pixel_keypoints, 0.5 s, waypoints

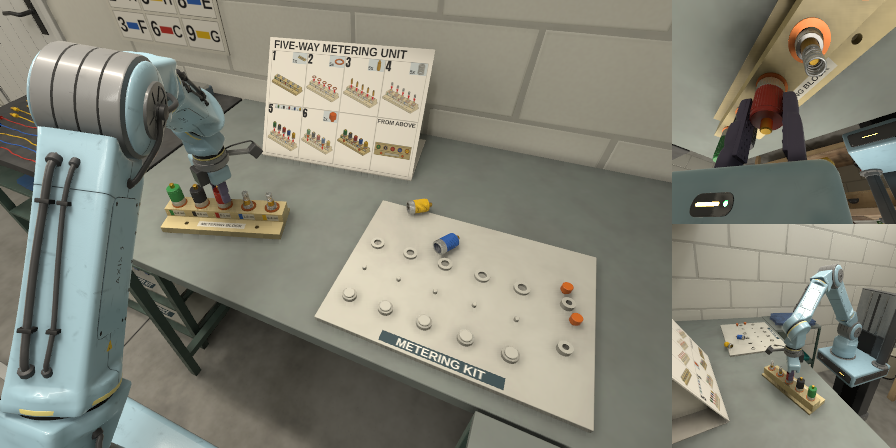R -243 -61 825, 6 70 71, 67 50 -55, 28. Base. Camera 599, -5 -71 -70

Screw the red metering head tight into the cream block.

R365390498386450499378468498 B500500500
